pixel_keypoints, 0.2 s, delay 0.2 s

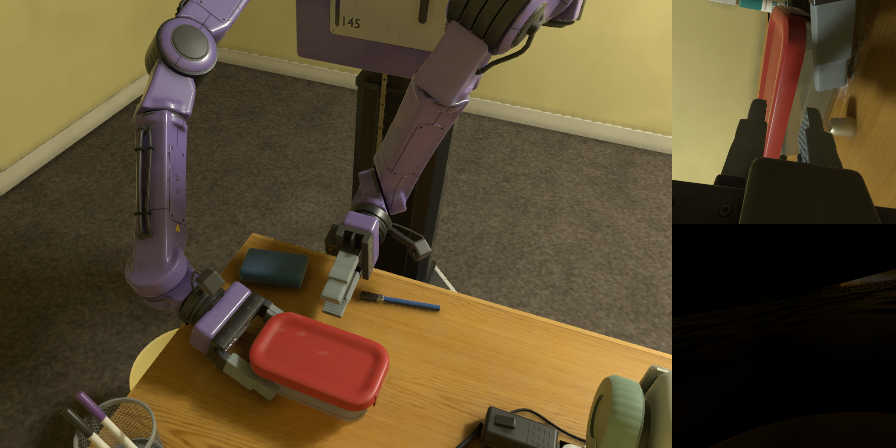R -66 185 748, 83 56 -9, 46 -57 68, 78. L -3 105 771, -37 75 -55, 5 61 79, 28. Camera 652, 2 -76 -65

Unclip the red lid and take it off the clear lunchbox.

R378629500432743505466670496 L522543473492659472489634471
